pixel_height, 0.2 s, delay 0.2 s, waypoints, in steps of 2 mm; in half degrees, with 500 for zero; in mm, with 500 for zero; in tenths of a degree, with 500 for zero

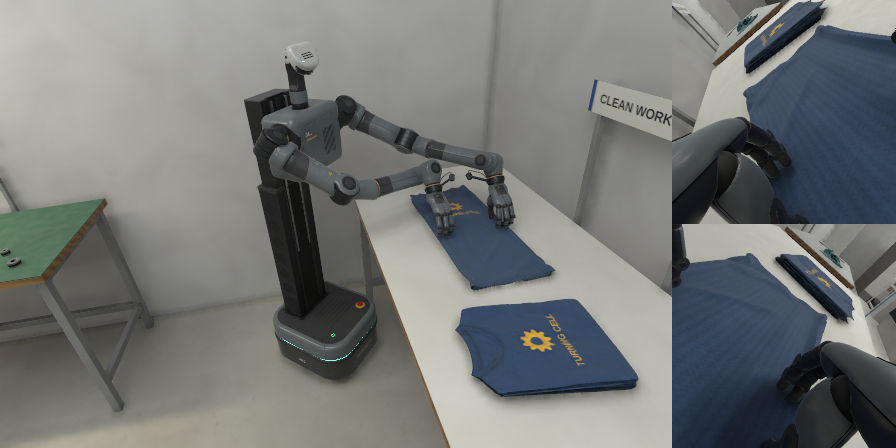R 320 824 1302, 0 100 0, 16 0 -99, 53, tips 17 12 123, 27 81 124, 6 81 125, -16 81 121. L 523 827 1325, 0 100 0, -15 0 99, 52, tips 17 -13 124, 27 -81 125, 6 -81 124, -16 -81 121. Base. Camera 1655, -5 51 86, 99 11 0

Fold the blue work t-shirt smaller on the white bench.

R442227413500500500499t500500500i500500499m500500500r500500500 L495220411501500499501t500501500i500500500r500500500 B500500500
